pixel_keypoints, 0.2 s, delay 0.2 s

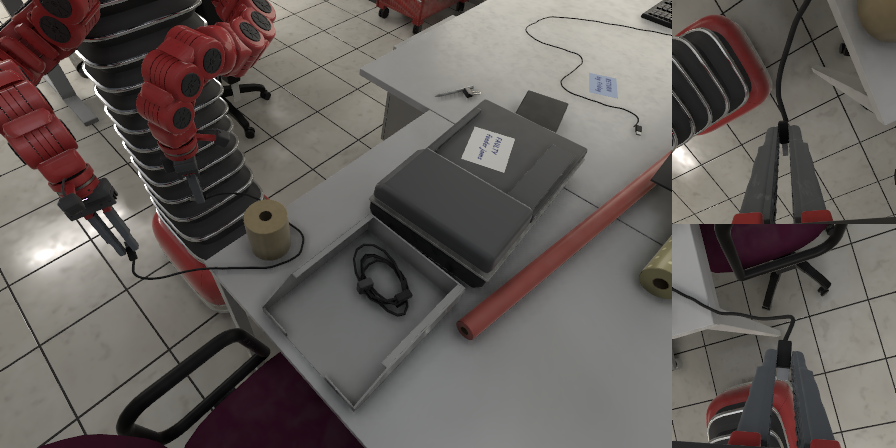R -409 44 768, 24 75 61, -91 40 -13, 14. L -303 -65 869, -4 57 82, 34 78 -53, 9. Camera 730, 2 -60 -80

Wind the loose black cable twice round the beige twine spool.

R253460500296529499286535501 L338442440358505445353498437
